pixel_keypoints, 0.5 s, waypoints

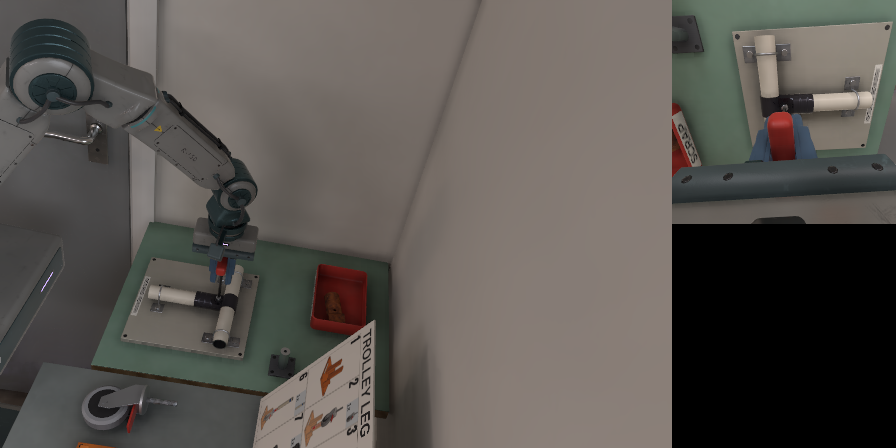R -218 98 1265, -19 74 65, -98 -16 -11, 17. Base. Camera 1041, 19 -74 -65

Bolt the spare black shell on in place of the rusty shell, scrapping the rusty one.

R393507502390571506384580498
